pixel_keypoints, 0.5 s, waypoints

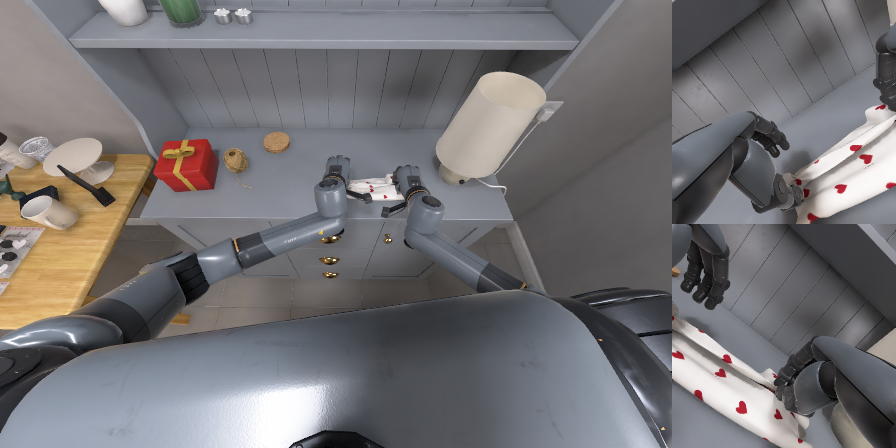R 198 -130 725, 0 -1 100, 1 -100 -1, 0, tips 17 46 121, 24 57 125, 6 55 124, -13 50 121. L 26 -148 724, 11 10 99, -1 100 -10, 52, tips 17 -13 123, 27 -80 124, 6 -81 124, -16 -81 121. Base. Camera 1504, 0 -47 -88

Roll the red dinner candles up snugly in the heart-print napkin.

R572419499560443498560427501t500484503i500504499m500506501r500510500 L504410500507448499507412501t500500500i500500500m500500500r500500500 B500500500
